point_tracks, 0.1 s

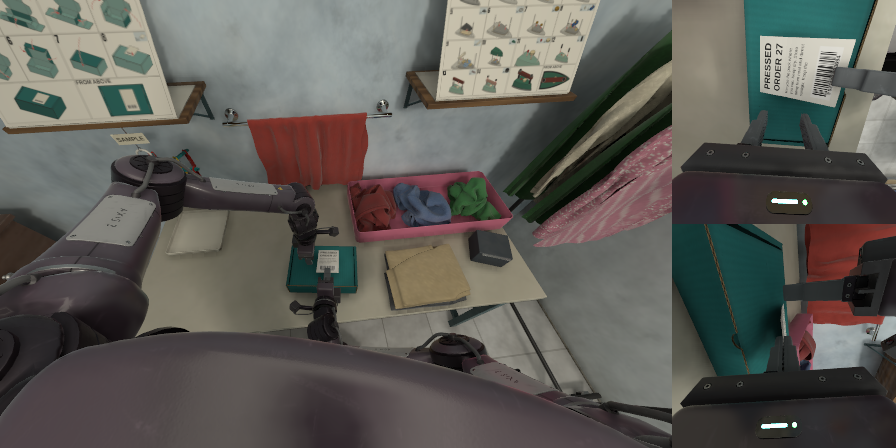R -29 164 760, 2 -55 84, 0 -84 -55, 0. L -92 108 794, 0 56 83, -2 83 -56, 47. Base. Head 10 55. Camera 837, 0 -57 -82
0: (324.4, 301.2, 0.659)
1: (326.5, 273.6, 0.765)
2: (326.4, 269.3, 0.754)
10: (305.3, 236.2, 0.695)
11: (308.2, 262.3, 0.775)
12: (309.7, 245.3, 0.813)
base: (0.000, 0.000, 0.000)
head: (0.173, 0.961)

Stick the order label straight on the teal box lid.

0: (324.8, 305.1, 0.669)
1: (326.8, 277.4, 0.775)
2: (326.7, 273.2, 0.764)
10: (316.6, 238.1, 0.700)
11: (318.3, 263.5, 0.782)
12: (319.4, 246.6, 0.819)
head: (0.172, 0.961)
